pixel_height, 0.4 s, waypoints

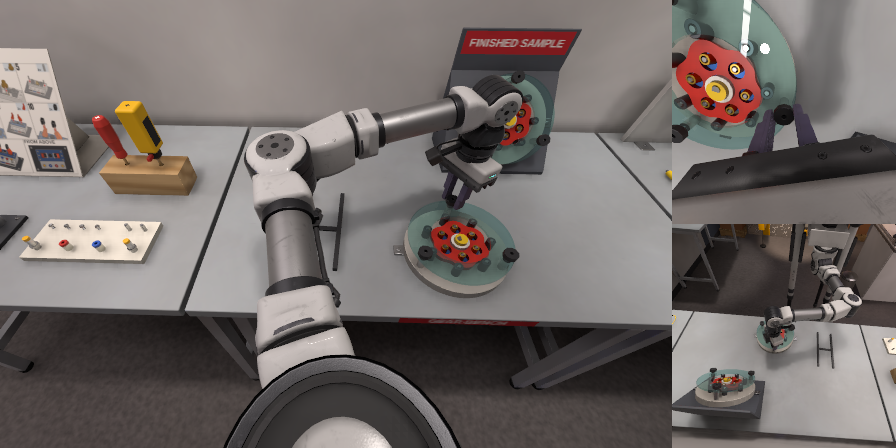R 258 479 470, 0 100 -1, -49 1 87, 26. Base. Head 3 50. Camera 551, 0 77 64, 100 0 0

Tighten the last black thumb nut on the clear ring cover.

R452198070500506500510 B500500500 E499500
